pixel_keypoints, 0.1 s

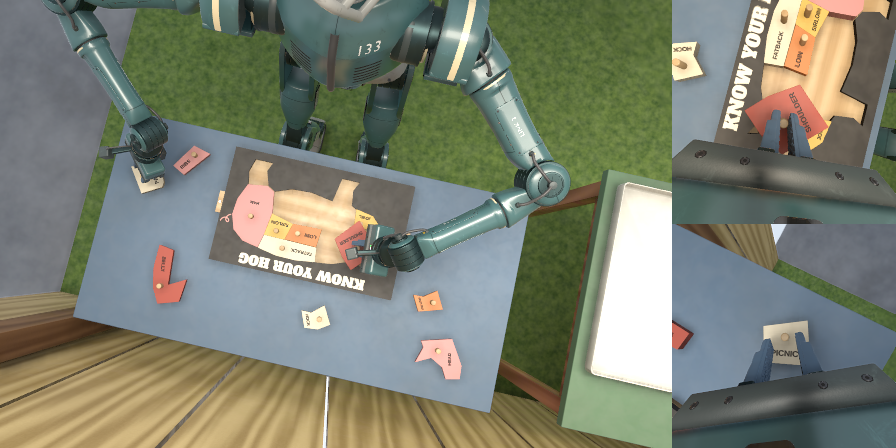R -488 -132 1196, -43 29 86, -47 -88 6, 32. L 50 59 1152, -44 0 90, 18 -98 8, 12. Base. Camera 1245, 1 -8 -100

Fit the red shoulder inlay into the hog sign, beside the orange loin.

R310391500 L539545500516528500512542501 B500500500
